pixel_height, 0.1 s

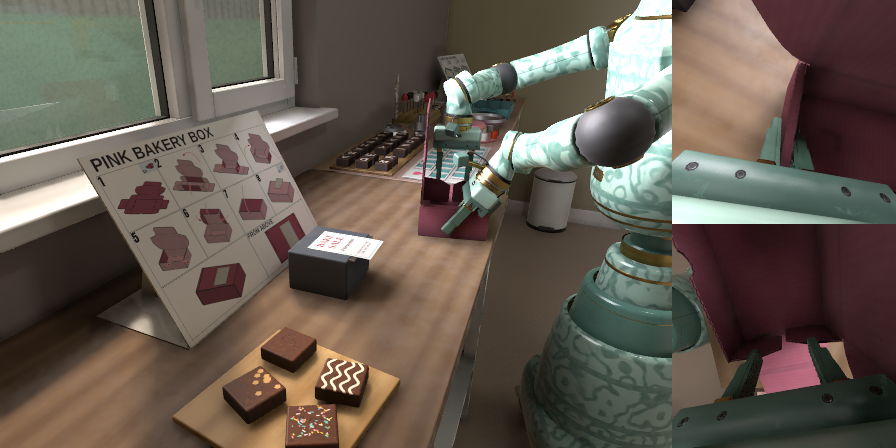R 298 348 1124, 0 100 0, -98 0 19, 59. L 243 397 911, -56 82 12, 21 0 98, 9. Base. Camera 425, 0 39 92, 100 0 0

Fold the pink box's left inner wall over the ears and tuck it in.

R452177069500500499501 L446233010501500499499 B500500500
